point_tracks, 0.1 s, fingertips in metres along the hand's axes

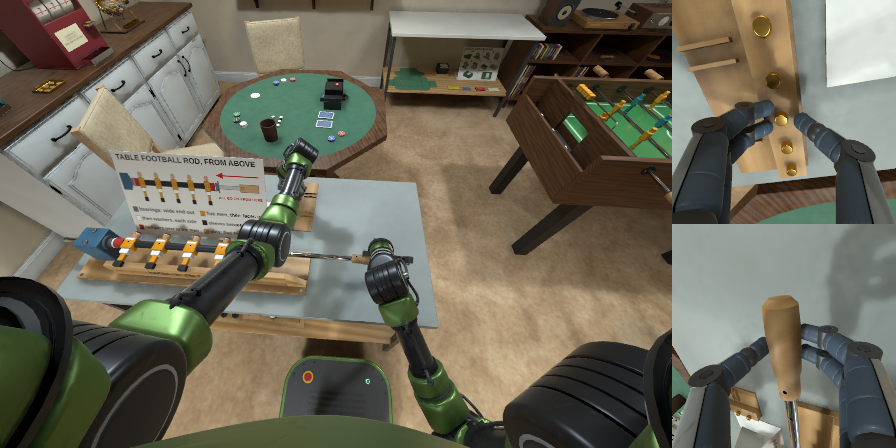R 119 110 742, 3 24 97, -7 97 -24, 25, tips 0 -21 145, 12 22 146, -12 21 146. L -170 -117 962, 0 57 82, -94 -28 19, 20, tips 0 19 146, 12 -18 147, -12 -18 147. Base. Camera 1543, 0 -57 -82
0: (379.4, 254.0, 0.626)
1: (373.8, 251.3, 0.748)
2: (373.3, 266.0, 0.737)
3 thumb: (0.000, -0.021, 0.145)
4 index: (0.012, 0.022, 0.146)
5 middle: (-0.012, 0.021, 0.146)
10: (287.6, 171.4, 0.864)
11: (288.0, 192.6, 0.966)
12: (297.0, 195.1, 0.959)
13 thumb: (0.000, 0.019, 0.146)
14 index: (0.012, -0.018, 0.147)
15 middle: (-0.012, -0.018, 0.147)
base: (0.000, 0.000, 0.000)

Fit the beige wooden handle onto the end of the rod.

0: (365.4, 252.8, 0.627)
1: (362.0, 252.7, 0.747)
2: (361.5, 262.6, 0.740)
3 thumb: (0.000, -0.006, 0.139)
4 index: (0.012, 0.008, 0.141)
5 middle: (-0.012, 0.008, 0.142)
10: (287.6, 171.5, 0.864)
11: (288.0, 192.6, 0.967)
12: (297.0, 195.1, 0.959)
14 index: (0.012, -0.018, 0.146)
